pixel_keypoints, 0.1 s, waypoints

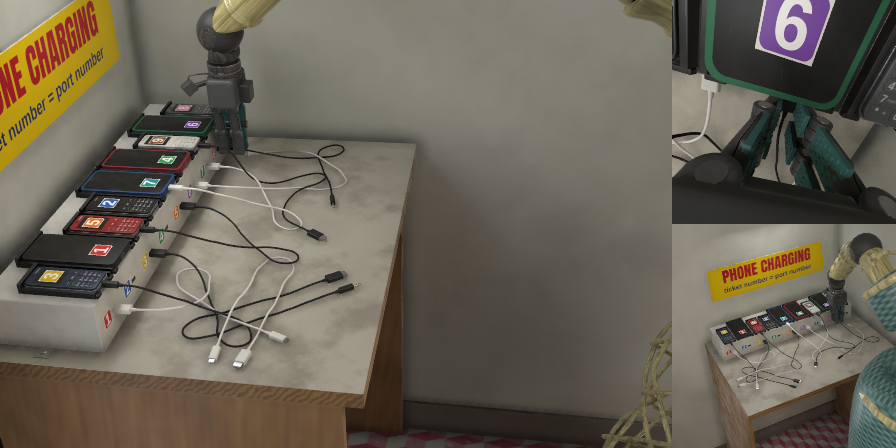R -204 -161 1712, 4 84 53, 17 -53 83, 15. Base. Camera 802, -4 -85 -52

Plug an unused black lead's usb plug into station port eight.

R389294500393386496399369504 B500500500
